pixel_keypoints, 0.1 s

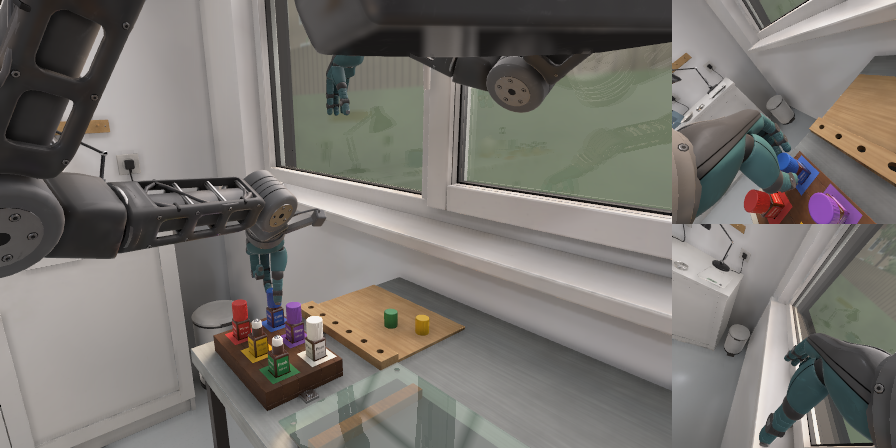R 7 -264 1000, 3 96 26, -27 -24 93, 96, tips 15 -12 123, 21 106 124, 4 106 125, -13 107 122. L -114 126 808, 4 97 26, 29 24 -93, 33, tips 15 -23 125, 24 -70 125, 6 -71 125, -10 -40 66. Camera 432, -3 -96 -27

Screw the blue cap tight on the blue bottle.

R500246500509329500495329500 L433507501447603513430594490t500500500i500500500m500500500r500500500
